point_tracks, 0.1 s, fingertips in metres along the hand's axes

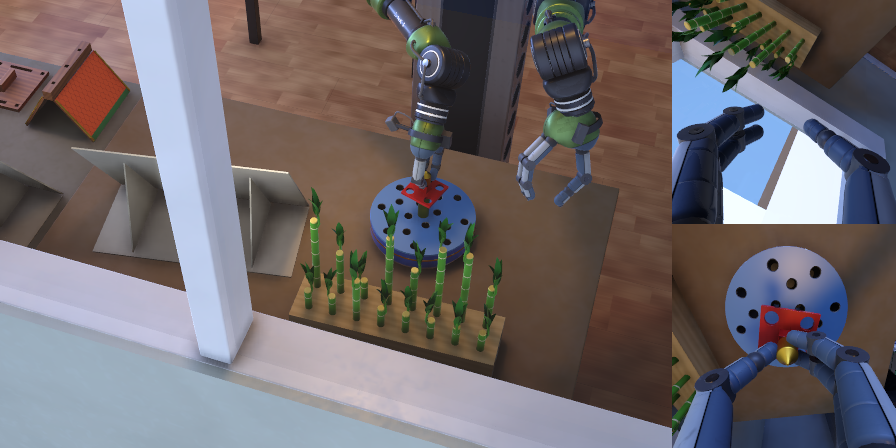R 173 -91 1952, 2 66 75, 40 -70 60, 9, tips 0 -13 144, 12 11 145, -12 14 146. L 344 -51 1640, -31 89 34, 94 24 23, 40, tips 0 29 145, 12 -28 147, -12 -28 147. Base. Camera 1602, -2 -65 -76
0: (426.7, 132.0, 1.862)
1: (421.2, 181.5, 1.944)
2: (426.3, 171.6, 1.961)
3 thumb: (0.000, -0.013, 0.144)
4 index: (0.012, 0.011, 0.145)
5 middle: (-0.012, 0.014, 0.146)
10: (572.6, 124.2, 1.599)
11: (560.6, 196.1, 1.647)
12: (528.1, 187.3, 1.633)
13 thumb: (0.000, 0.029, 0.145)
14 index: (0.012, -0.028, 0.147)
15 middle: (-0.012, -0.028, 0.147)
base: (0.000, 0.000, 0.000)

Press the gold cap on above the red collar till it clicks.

0: (426.8, 132.6, 1.862)
1: (422.0, 180.4, 1.947)
2: (425.5, 173.5, 1.959)
3 thumb: (0.000, 0.001, 0.138)
4 index: (0.012, 0.000, 0.141)
5 middle: (-0.012, 0.001, 0.142)
10: (572.7, 125.1, 1.599)
11: (560.6, 197.0, 1.646)
12: (528.2, 188.2, 1.632)
13 thumb: (0.000, 0.029, 0.146)
14 index: (0.012, -0.027, 0.146)
15 middle: (-0.012, -0.027, 0.146)
